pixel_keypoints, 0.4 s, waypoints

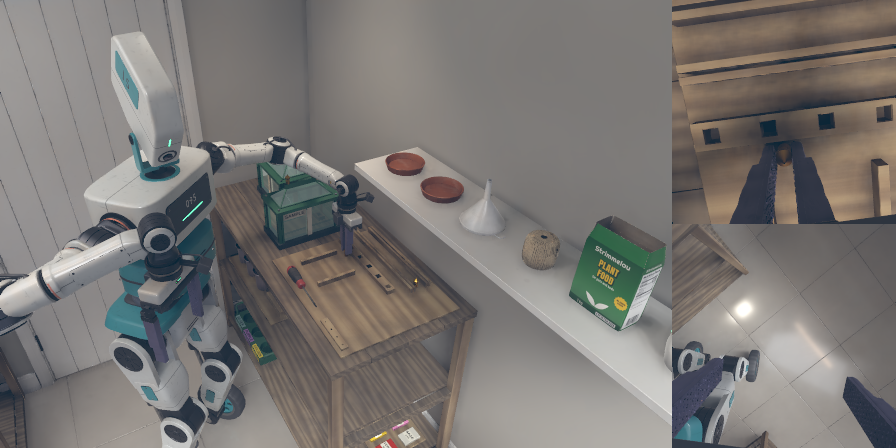R -331 231 1118, 0 83 56, -32 53 -79, 128. L 38 88 1870, 0 83 56, 49 49 -73, 16. Base. Camera 1159, 0 -83 -56

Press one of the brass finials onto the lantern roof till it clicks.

R335596500 L502430503503475506501472499
